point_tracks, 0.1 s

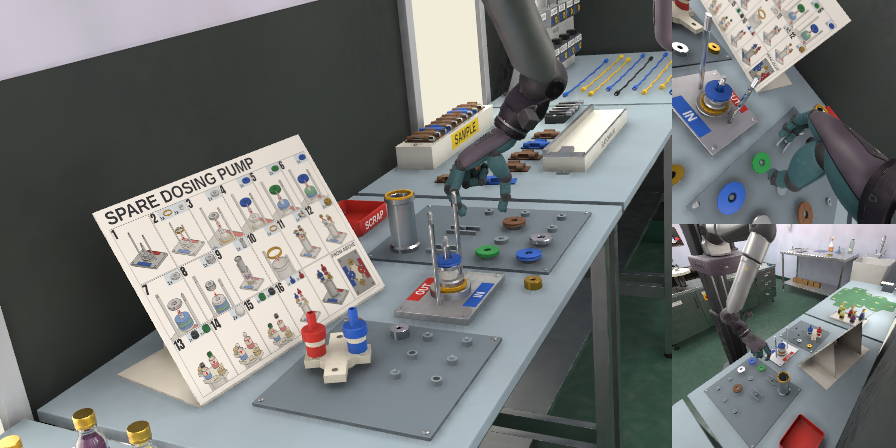R 252 -31 1415, 14 93 35, -97 6 23, 52, tips 15 13 124, 24 80 125, 6 81 125, -10 40 66, -21 39 59. Base. Camera 1369, -13 -94 -32
0: (475.4, 137.9, 1.373)
1: (502.2, 203.5, 1.407)
2: (459.8, 206.2, 1.424)
3: (0.015, 0.013, 0.124)
4: (0.024, 0.080, 0.125)
5: (0.006, 0.081, 0.125)
6: (-0.010, 0.040, 0.066)
7: (-0.021, 0.039, 0.059)
base: (0.000, 0.000, 0.000)

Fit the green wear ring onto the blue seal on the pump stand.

0: (478.2, 149.2, 1.386)
1: (504.4, 214.3, 1.419)
2: (462.7, 215.9, 1.438)
6: (-0.010, 0.041, 0.066)
